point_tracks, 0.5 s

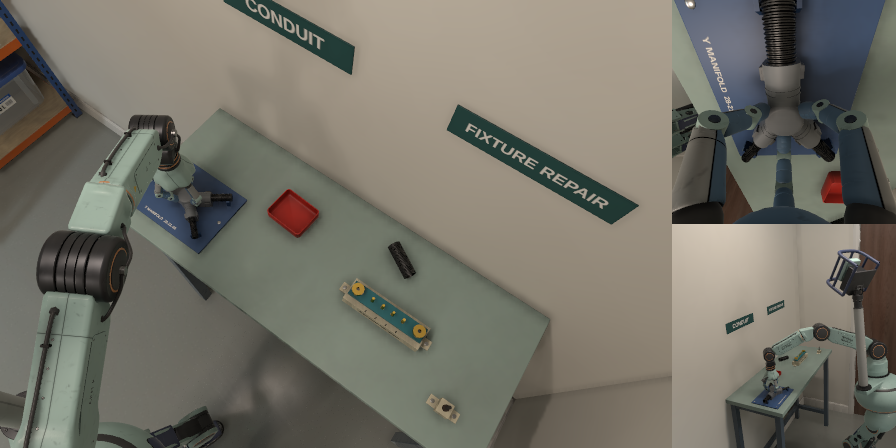R -382 -75 1146, -3 45 89, 93 -32 19, 35, tips 0 -25 145, 23 12 145, -23 13 145. Base. Camera 1079, 5 -41 -91
0: (170.9, 167.5, 1.039)
1: (174.2, 197.1, 1.141)
2: (195.7, 190.4, 1.151)
3: (0.000, -0.025, 0.145)
4: (0.023, 0.012, 0.145)
5: (-0.023, 0.013, 0.145)
base: (0.000, 0.000, 0.000)

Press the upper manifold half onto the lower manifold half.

0: (170.4, 166.2, 1.034)
1: (167.5, 198.0, 1.133)
2: (201.2, 187.5, 1.150)
3: (0.000, -0.041, 0.147)
4: (0.036, 0.021, 0.147)
5: (-0.035, 0.020, 0.146)
